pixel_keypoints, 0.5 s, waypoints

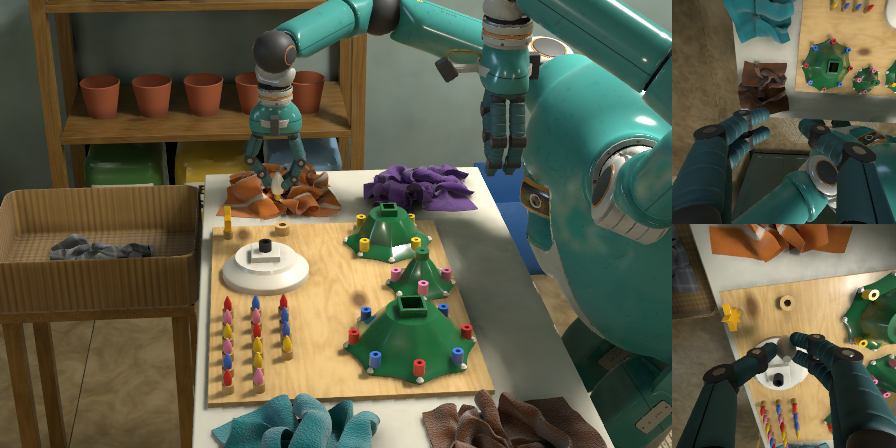R -106 -80 1891, -1 89 46, 100 0 3, 13, tips 0 -15 145, 12 14 146, -12 16 147. L 199 -85 1329, -1 88 47, -9 -47 88, 31, tips 0 25 145, 12 -24 147, -12 -23 146. Base. Camera 1714, 1 -88 -47

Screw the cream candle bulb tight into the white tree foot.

R431359464425457463437454467t500514494i500490496m500488495 L666260500653383501663410498t500500500i500500500m500500500 B500500500
